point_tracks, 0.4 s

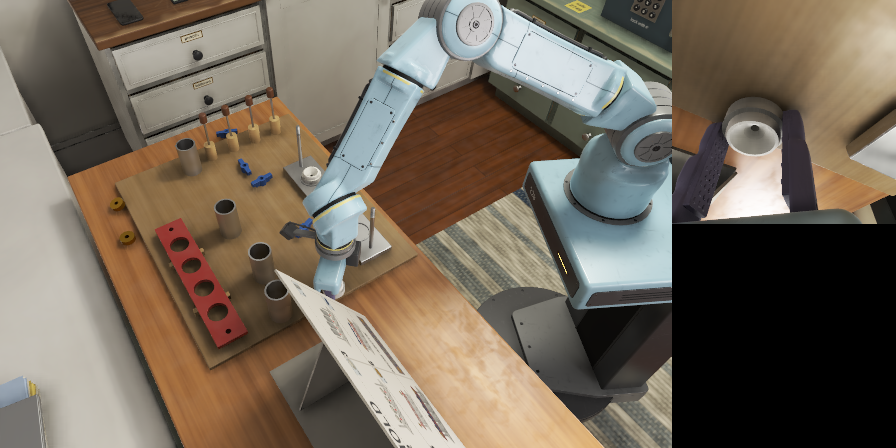R 0 95 989, 1 64 77, 21 -75 63, 40. Camera 1703, -2 -65 -76
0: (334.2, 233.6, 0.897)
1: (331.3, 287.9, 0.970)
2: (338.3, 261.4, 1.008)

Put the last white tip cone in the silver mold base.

0: (334.1, 232.1, 0.894)
1: (331.8, 284.4, 0.970)
2: (337.7, 262.3, 1.002)
